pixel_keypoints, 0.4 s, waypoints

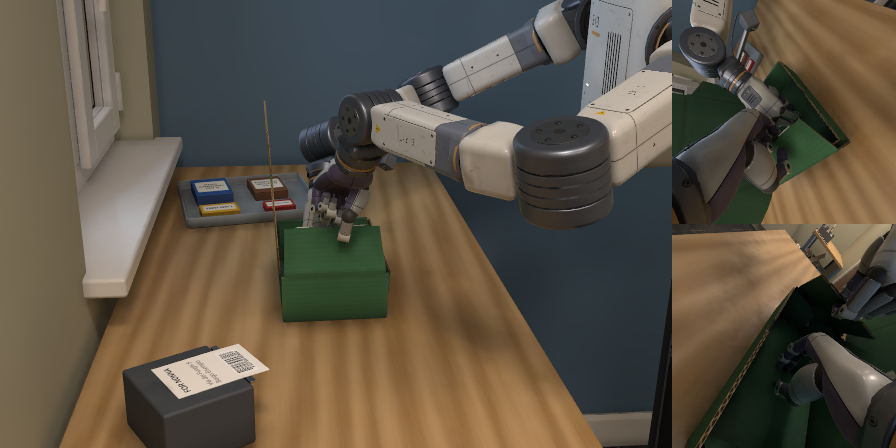R -3 81 1404, -7 94 33, 10 34 -94, 16, tips 15 33 123, 23 61 124, 6 66 125, -10 40 65, -21 39 59. L 5 31 1272, -23 96 14, 13 17 -98, 0, tips 16 -40 103, 19 -55 107, 6 -46 65, -10 -41 56, -22 -42 51. Base. Camera 579, 0 -94 -35

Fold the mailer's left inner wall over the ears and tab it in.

R502477504496573506498588502t499496501i501504501m500500500r500500499l500500500 L521417463505541473503533476t500498499i501503498m500501499r500499499l501501500 B500500500
